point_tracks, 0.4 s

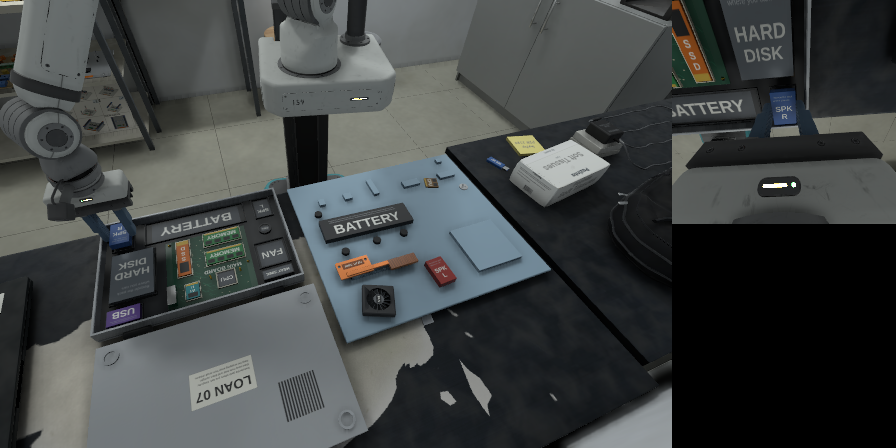R -410 13 626, -3 65 76, -94 24 -25, 33. Base. Camera 536, 3 -65 -76
0: (82.3, 182.8, 0.534)
1: (132.3, 226.6, 0.632)
2: (101.6, 233.6, 0.619)
base: (0.000, 0.000, 0.000)

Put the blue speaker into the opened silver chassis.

0: (86.6, 188.6, 0.544)
1: (132.0, 231.6, 0.641)
2: (107.8, 237.2, 0.630)
base: (0.000, 0.000, -0.001)
